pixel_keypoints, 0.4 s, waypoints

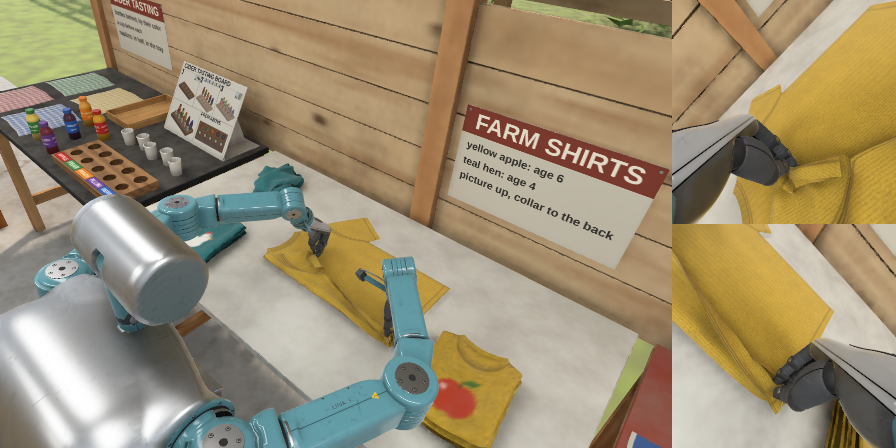R 129 266 1127, -30 90 31, 60 -8 79, 0, tips 14 44 123, 23 54 125, 4 55 125. L -59 86 1352, -13 85 52, -66 32 -68, 0, tips 10 -50 120, 21 -48 124, 4 -55 126. Base. Camera 906, 4 -80 -60

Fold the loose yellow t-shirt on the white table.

R562600485548662499555653505t502488502i497507500m500505500 L482491496476544499485537505t507522505i500484501m500495499 B500500500
